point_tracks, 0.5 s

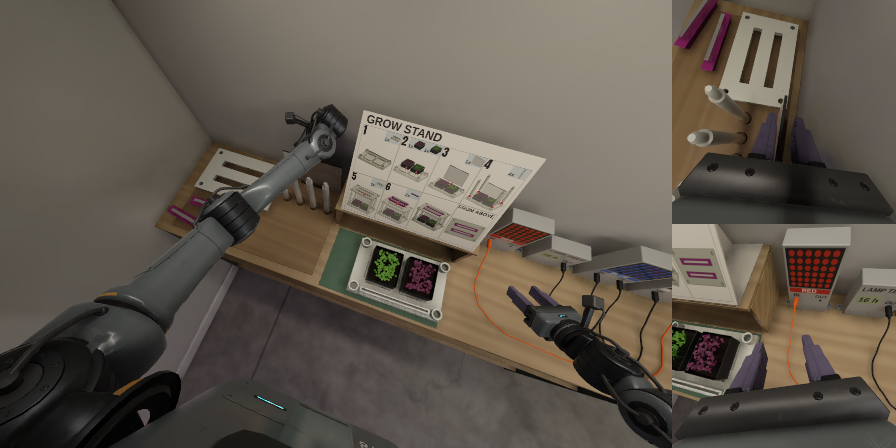R 497 182 625, 0 -40 92, 100 0 0, 50. L -133 -252 797, -58 9 81, 33 -88 34, 23. Base. Head 20 69. Camera 854, 0 -36 -93
0: (562.7, 328.4, 0.515)
1: (509.5, 291.7, 0.625)
2: (535.8, 291.7, 0.625)
10: (313.7, 134.6, 0.700)
11: (298.1, 143.7, 0.805)
12: (293.0, 153.6, 0.790)
base: (0.000, 0.000, 0.000)
head: (0.350, 1.199)

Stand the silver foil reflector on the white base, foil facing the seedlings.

0: (562.7, 328.5, 0.515)
1: (509.5, 291.7, 0.625)
2: (535.8, 291.8, 0.625)
10: (311.7, 141.5, 0.731)
11: (296.9, 149.4, 0.835)
12: (292.0, 159.1, 0.820)
